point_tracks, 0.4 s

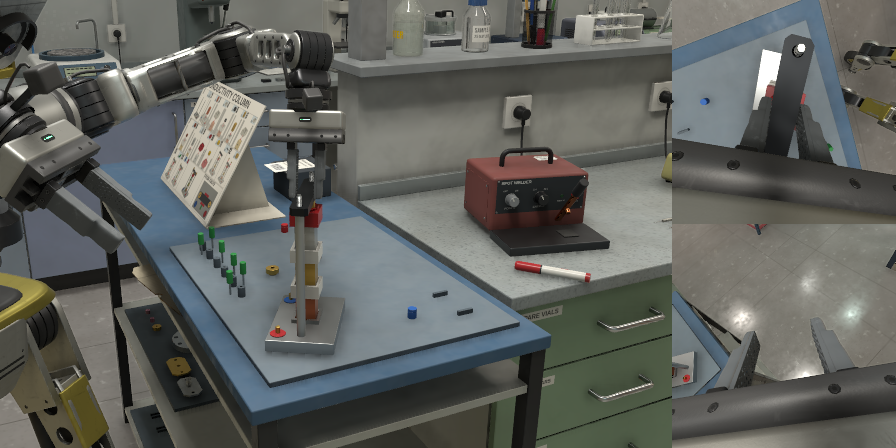R -208 2 758, 77 63 8, -18 33 -92, 55. L -46 -51 1182, -3 100 7, -99 -4 12, 27. Base. Camera 607, 0 -94 -34
0: (23.9, 146.7, 0.748)
1: (138.4, 212.8, 0.792)
2: (105.1, 238.7, 0.723)
10: (307.1, 110.5, 1.173)
11: (289.7, 189.3, 1.185)
12: (320.0, 190.4, 1.179)
base: (0.000, 0.000, 0.000)

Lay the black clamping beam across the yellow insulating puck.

0: (23.8, 146.6, 0.748)
1: (138.3, 212.8, 0.792)
2: (105.0, 238.7, 0.723)
10: (306.7, 112.1, 1.174)
11: (286.1, 190.8, 1.186)
12: (323.5, 192.0, 1.179)
